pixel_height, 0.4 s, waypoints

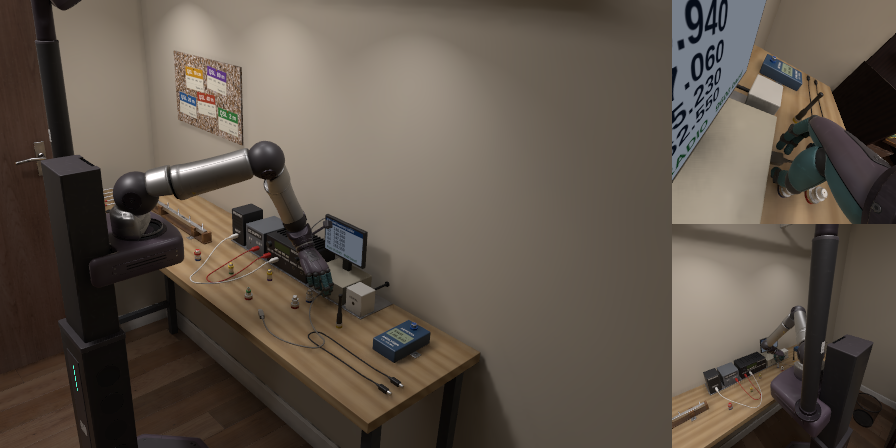R -4 922 1621, 15 99 2, 48 -5 -87, 27, tips 15 26 124, 24 67 126, 6 68 125, -10 40 66, -22 40 59. Base. Camera 969, 2 40 92, 100 -4 0

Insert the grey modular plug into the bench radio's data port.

R307281092502480502501t500500500i500500500m500500500r500500501l501499501 B500500500
